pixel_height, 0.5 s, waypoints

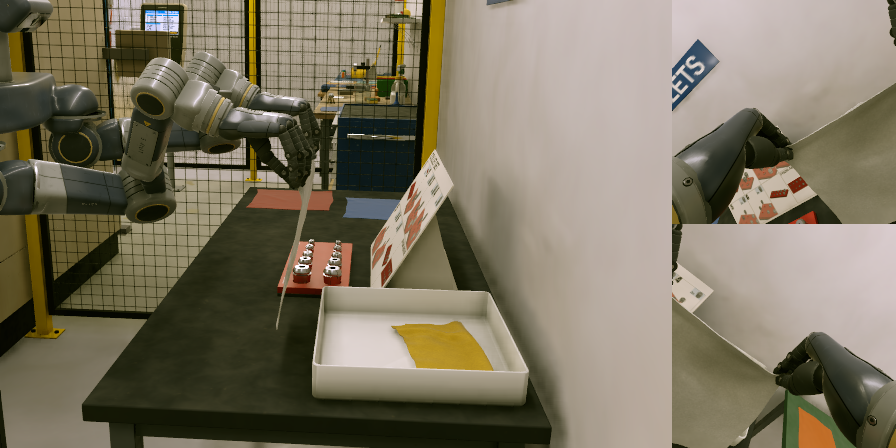R -56 221 1046, 47 88 1, 88 -47 2, 0, tips 13 40 125, 22 49 125, 4 52 126, -13 47 122, -27 49 109. L -45 221 1260, 46 88 -5, -88 47 10, 0, tips 15 -41 126, 20 -53 126, 3 -47 126, -13 -47 122, -28 -49 109. Base. Camera 554, 1 27 96, 100 -2 0

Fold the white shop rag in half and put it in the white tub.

R294176333500500500500t504517494i498491496m501494497r500500500l500500500 L306152333t502480494i499514495m501505497r500500500l500500500 B574480500
